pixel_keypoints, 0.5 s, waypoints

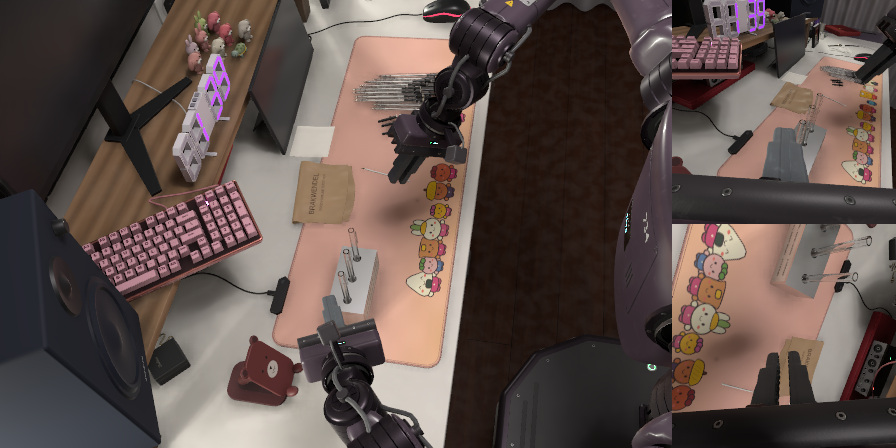R 108 -84 1165, -39 61 69, -88 -2 -47, 9. L -8 122 1015, -16 -56 82, 97 -26 2, 0. Base. Camera 1837, -13 -55 -82

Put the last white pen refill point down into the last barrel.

R579341581580400587572416586 L507707500 B500500500
